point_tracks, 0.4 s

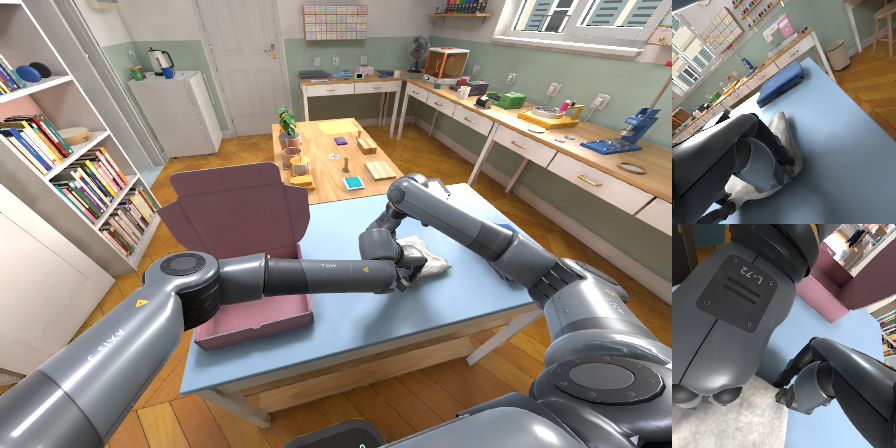R 153 82 706, 27 65 71, -93 36 2, 0, tips 13 39 123, 24 51 125, 6 45 63, -14 43 56. L 210 152 644, 12 70 70, -87 42 -26, 0, tips 15 -37 124, 24 -50 125, 6 -50 123, -13 -48 121. Base. Head -14 43. Camera 578, 0 -73 -68
0: (378.6, 224.3, 0.621)
1: (386.6, 248.0, 0.706)
2: (380.6, 250.2, 0.706)
3: (0.013, 0.039, 0.123)
4: (0.024, 0.051, 0.125)
5: (0.006, 0.045, 0.063)
6: (-0.014, 0.043, 0.056)
10: (413.3, 250.3, 0.560)
11: (405.4, 277.6, 0.642)
12: (410.8, 274.3, 0.647)
13: (0.015, -0.037, 0.124)
14: (0.024, -0.050, 0.125)
15: (0.006, -0.050, 0.123)
16: (-0.013, -0.048, 0.121)
base: (0.000, 0.000, 0.000)
head: (-0.250, 0.750)

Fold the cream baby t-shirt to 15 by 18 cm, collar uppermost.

0: (384.2, 216.4, 0.606)
1: (389.8, 242.4, 0.691)
2: (383.7, 244.5, 0.691)
3: (0.019, 0.060, 0.115)
4: (0.022, 0.030, 0.115)
6: (-0.013, 0.043, 0.056)
10: (418.3, 241.9, 0.541)
11: (409.1, 271.5, 0.622)
12: (414.7, 268.1, 0.627)
13: (0.020, -0.064, 0.111)
14: (0.023, -0.033, 0.117)
15: (0.006, -0.044, 0.120)
16: (-0.013, -0.049, 0.121)
head: (-0.248, 0.749)
